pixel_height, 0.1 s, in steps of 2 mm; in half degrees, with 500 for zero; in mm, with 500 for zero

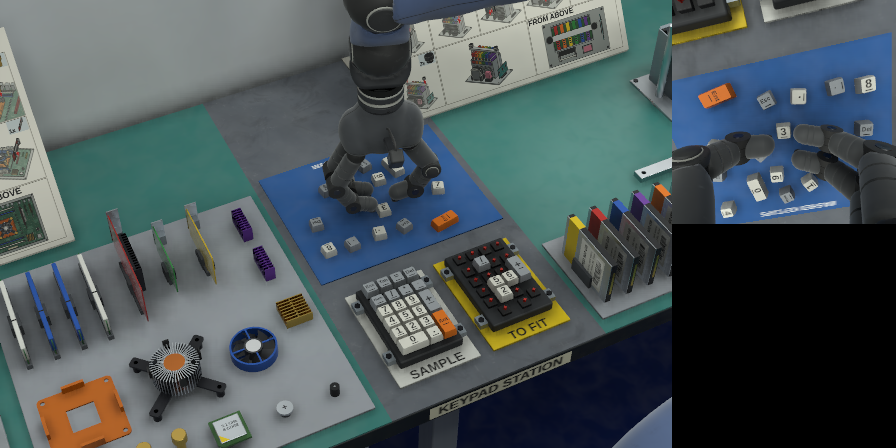R 26 1094 1113, 0 100 0, -99 0 -17, 18, tips 0 -22 158, 15 19 160, -15 20 160. Camera 1964, -2 72 70, 100 3 0

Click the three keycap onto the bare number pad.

R381202431500500500501t500500500i500500500m500500500
